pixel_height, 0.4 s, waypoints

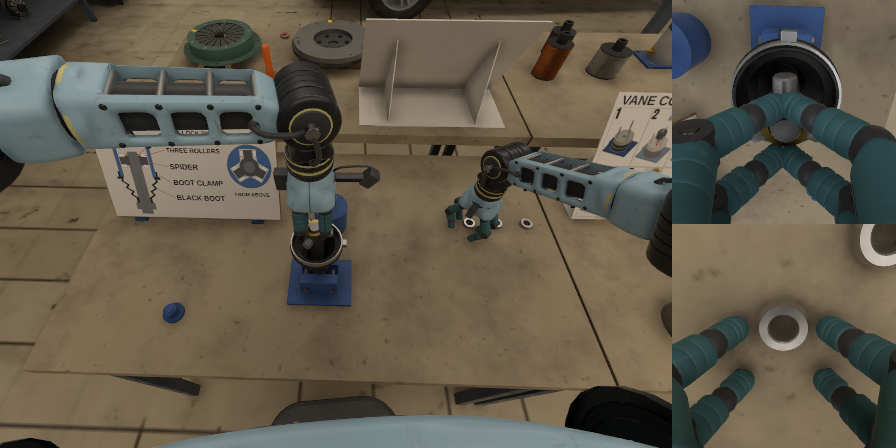R 324 647 428, 0 100 0, 71 0 -70, 38, tips 19 -28 131, 19 27 131, -19 27 131, -19 -27 131. L -35 423 286, -1 100 1, -1 1 -100, 0, tips 19 4 130, 19 -5 130, -19 -5 130, -19 4 130. Base. Head -4 56. Camera 662, 0 83 56, 100 0 0

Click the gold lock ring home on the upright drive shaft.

R465226012499500500499t499501500i500501500m500500500r500501500 L314223237499500499501t500477485i500534474m500538471r500464473 B500500500
